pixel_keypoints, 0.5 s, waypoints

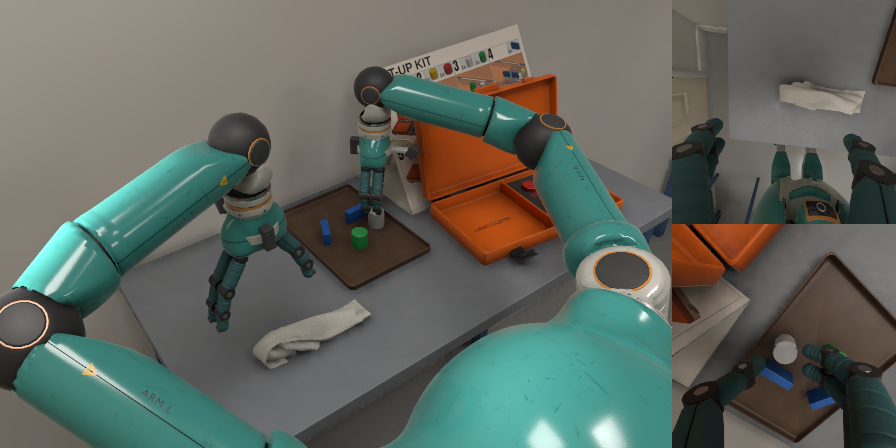R 78 -49 1192, 5 80 60, -24 59 -77, 40, tips 0 -29 146, 12 28 147, -12 27 146. L -100 95 841, 5 80 60, 79 -40 47, 126, tips 0 75 145, 12 -74 147, -12 -74 147. Base. Camera 744, -5 -80 -60

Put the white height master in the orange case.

R539391507539460502538480511t500506498i500495499m500495500 L416497500 B500500500
